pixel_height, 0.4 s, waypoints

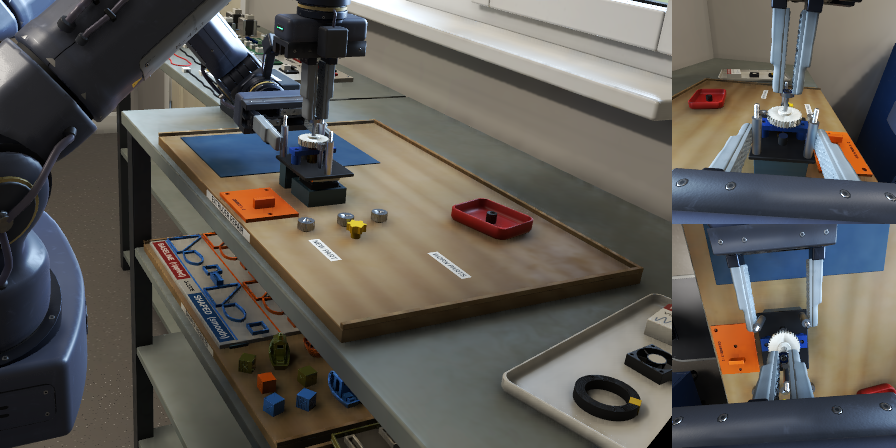R -5 274 1038, 0 100 0, 89 -1 46, 9. L -22 325 1070, 45 13 -88, -89 0 -46, 65. Camera 405, 3 39 92, 100 -8 0

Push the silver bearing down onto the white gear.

R313126108499500500501 L300139078500500500490
